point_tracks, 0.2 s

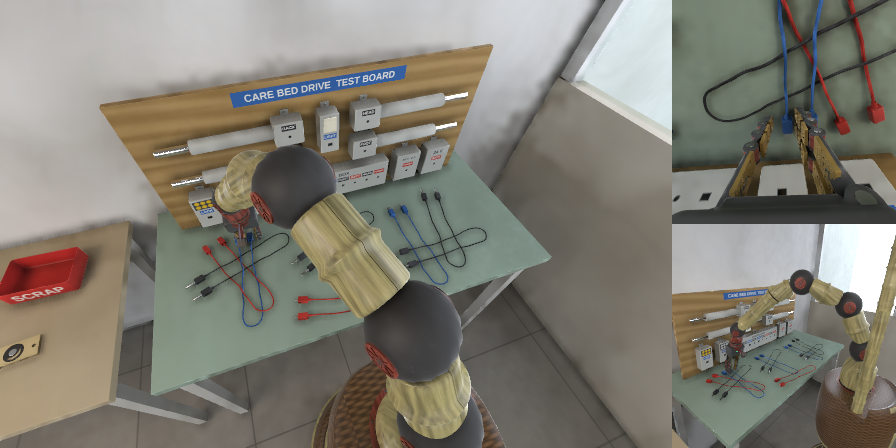R -288 43 999, -7 39 92, -96 21 -16, 36. Base. Head -19 52. Camera 1643, 0 -61 -79
0: (242.0, 221.8, 0.889)
1: (258.0, 234.1, 1.004)
2: (241.3, 237.6, 0.995)
base: (0.000, 0.000, 0.000)
head: (-0.331, 0.907)

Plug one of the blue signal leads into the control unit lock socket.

0: (242.2, 222.1, 0.890)
1: (258.1, 234.3, 1.005)
2: (241.5, 237.8, 0.996)
head: (-0.332, 0.907)
